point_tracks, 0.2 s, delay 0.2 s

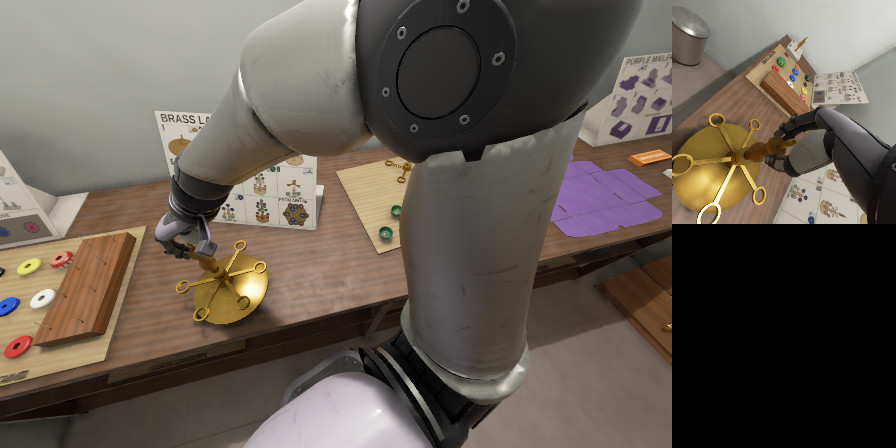R -262 52 421, 0 59 81, -100 4 -3, 22, tips 12 22 104, 20 56 105, 5 56 105, -8 34 50. Base. Head -31 54. Camera 557, 0 -59 -81
0: (153.4, 209.8, 0.324)
1: (206.7, 250.0, 0.421)
2: (184.0, 251.0, 0.420)
3: (0.012, 0.022, 0.104)
4: (0.020, 0.056, 0.105)
5: (0.005, 0.056, 0.105)
6: (-0.008, 0.034, 0.050)
base: (0.000, 0.000, 0.000)
head: (-0.538, 0.941)

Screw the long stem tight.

0: (153.5, 209.9, 0.323)
1: (208.7, 242.9, 0.430)
2: (181.5, 258.8, 0.410)
3: (0.012, 0.016, 0.104)
4: (0.020, 0.061, 0.105)
5: (0.005, 0.061, 0.105)
6: (-0.008, 0.034, 0.051)
